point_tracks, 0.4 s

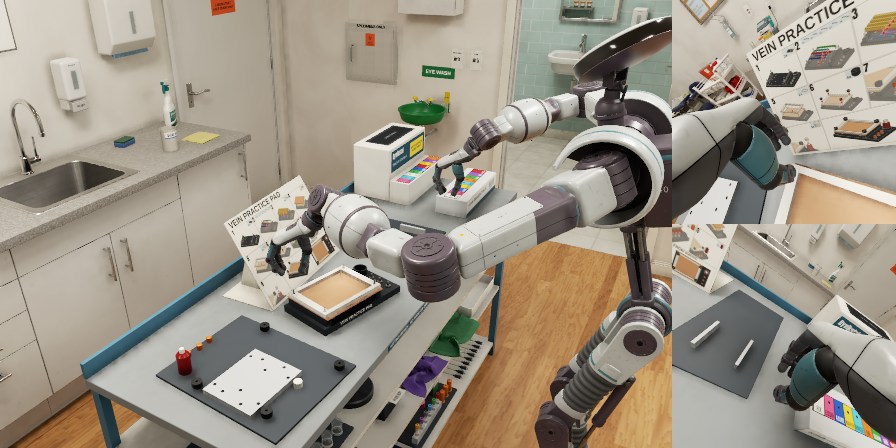R 407 -123 2175, 3 90 43, -83 -22 51, 24, tips 21 35 153, 30 80 155, 6 80 154. L -130 128 1748, 3 90 44, 99 2 -11, 36, tips 22 -30 153, 33 -86 155, 9 -86 154. Base. Camera 1023, -3 -90 -44
0: (448.8, 158.0, 2.123)
1: (452.6, 190.4, 2.163)
2: (441.3, 188.1, 2.186)
3: (0.021, 0.035, 0.153)
4: (0.030, 0.080, 0.155)
5: (0.006, 0.080, 0.154)
10: (288.0, 230.3, 1.695)
11: (300.1, 267.2, 1.745)
12: (281.2, 266.7, 1.751)
13: (0.022, -0.030, 0.153)
14: (0.033, -0.086, 0.155)
15: (0.009, -0.086, 0.154)
base: (0.000, 0.000, 0.000)

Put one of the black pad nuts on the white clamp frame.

0: (448.9, 157.9, 2.123)
1: (452.7, 190.4, 2.163)
2: (441.3, 188.0, 2.186)
10: (288.1, 230.2, 1.695)
11: (300.2, 267.2, 1.745)
12: (281.2, 266.7, 1.750)
13: (0.022, -0.029, 0.153)
base: (0.000, 0.013, 0.000)
